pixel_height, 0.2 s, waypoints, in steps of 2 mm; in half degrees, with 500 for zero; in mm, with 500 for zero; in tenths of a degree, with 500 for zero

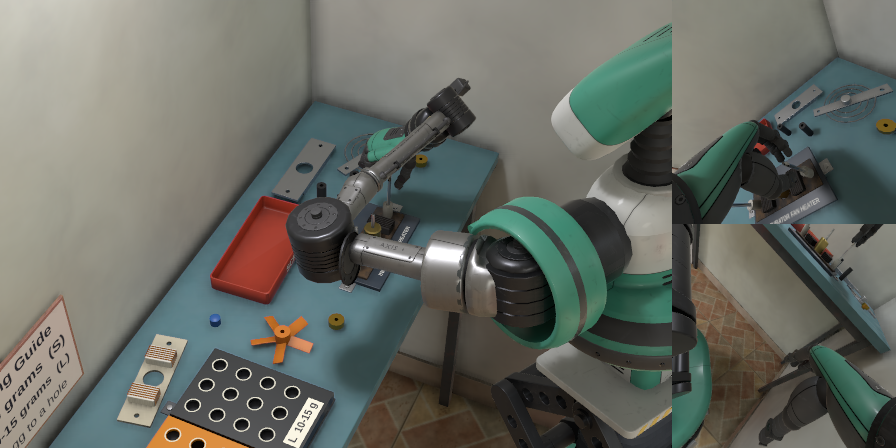R 466 1430 1321, 0 100 1, -99 0 17, 96, tips 15 -12 123, 21 106 124, 4 106 125, -12 107 122, -28 104 102. L 93 1221 1360, 0 100 0, 91 0 -42, 21, tips 15 -29 125, 24 -65 125, 6 -64 125, -10 -40 66, -22 -39 60. Base. Camera 2123, 0 70 71, 100 0 0

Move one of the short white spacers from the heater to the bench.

R585276347t500500500m500500500r500500500l500500500 L388193434500500500499t500500500i501500501m500500500r500501500l500500500 B500500500
